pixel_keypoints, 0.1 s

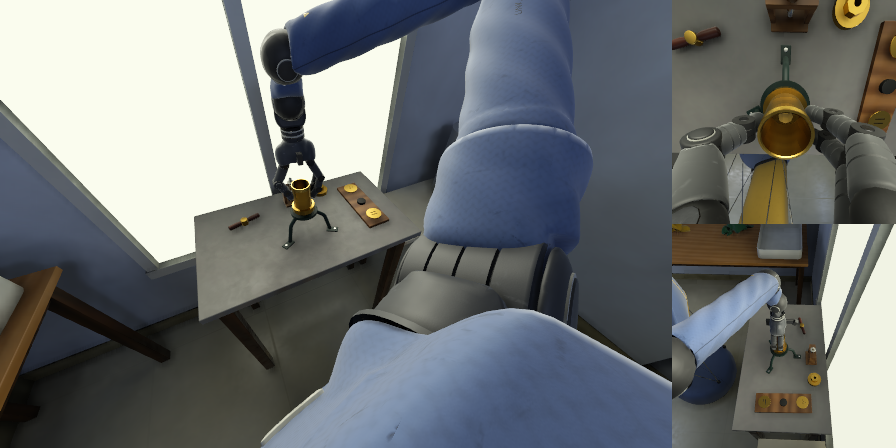R -112 -103 717, 0 70 71, 92 -28 28, 49, tips 0 -36 176, 15 36 178, -15 35 178. Base. Camera 608, 0 -70 -71

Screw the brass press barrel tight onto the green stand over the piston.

R459399501456450515472451487t500529490i500477493m500476493 B500500500
